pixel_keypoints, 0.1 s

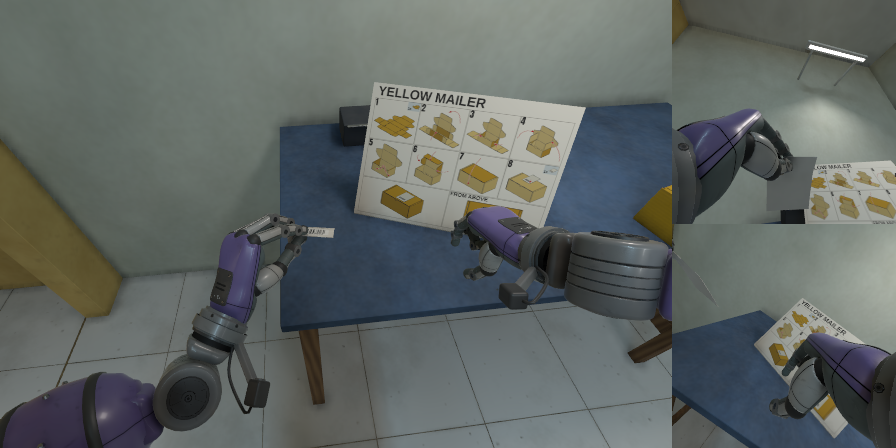R 201 50 520, -10 48 87, -20 -87 45, 25, tips 15 20 124, 15 74 126, 6 44 74, -10 41 66. L -53 16 457, 62 -39 68, 18 91 36, 0, tips 15 -42 124, 21 -52 125, 4 -51 125, -12 -46 120. Base. Head 0 48. Camera 590, 0 -67 -74

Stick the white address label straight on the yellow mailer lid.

R667490499631567497619525502t500501500i500500500m500500499r500500500 L388580500t499491497i499507497m500505498r500500500 B497479516
